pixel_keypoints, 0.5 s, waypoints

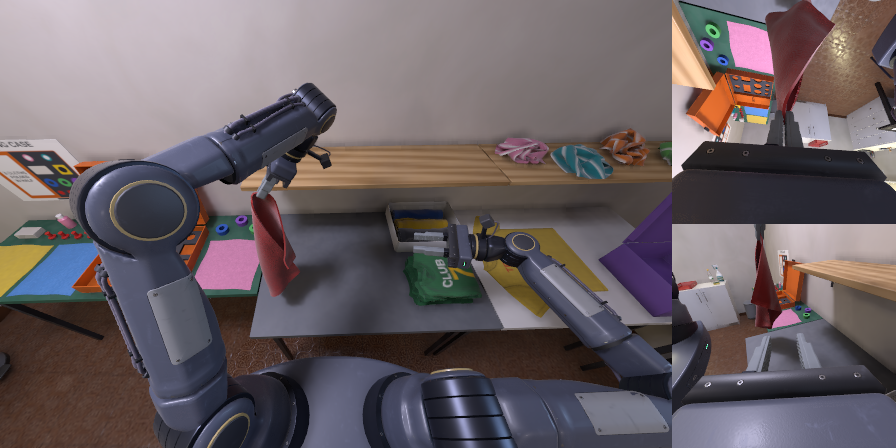R 226 51 614, -94 -5 34, 26 -72 64, 36. L -176 -77 536, -60 61 52, 17 73 -66, 3. Base. Head 0 48. Camera 844, 0 -67 -74

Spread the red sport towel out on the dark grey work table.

R594558531546549535553526529 L456375584435435577434429567 B500500500 E501500
